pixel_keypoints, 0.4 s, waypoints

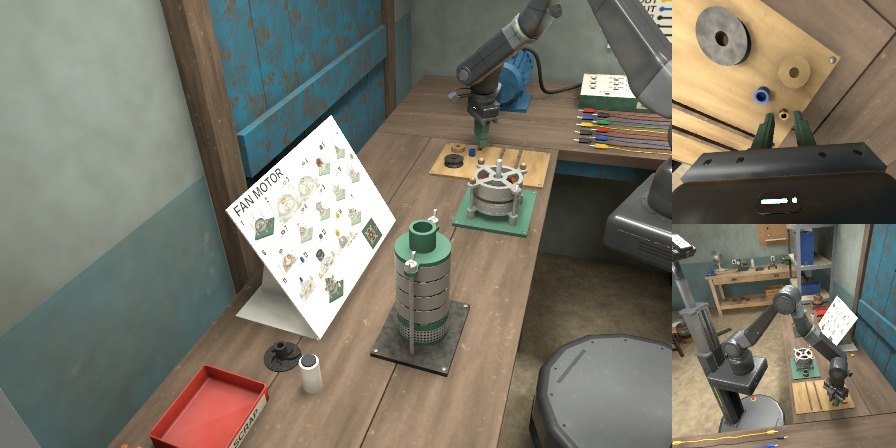R 423 -244 1533, 9 83 56, -18 -54 82, 27. Base. Camera 726, -9 -83 -56

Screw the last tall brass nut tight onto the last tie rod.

R645325506646387505639377505 B500500500
